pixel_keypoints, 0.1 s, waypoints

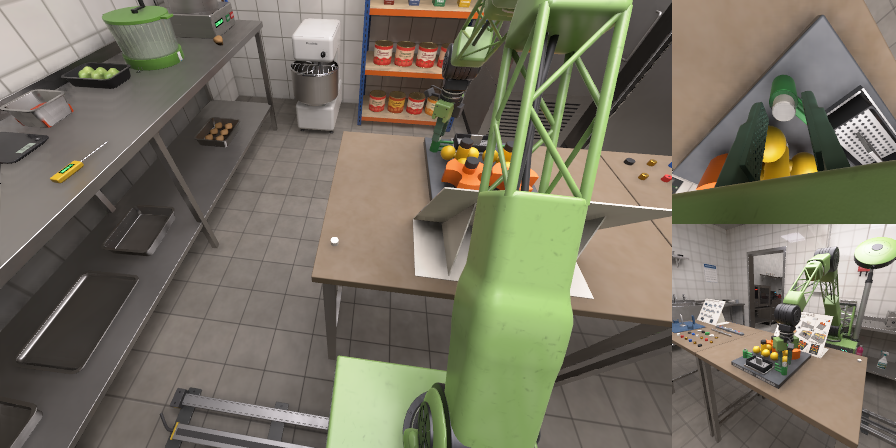R 354 -300 960, 0 64 77, 61 -61 50, 36. Base. Camera 622, 0 -64 -77

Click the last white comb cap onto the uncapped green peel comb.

R614306474598365476605354477 B500500500
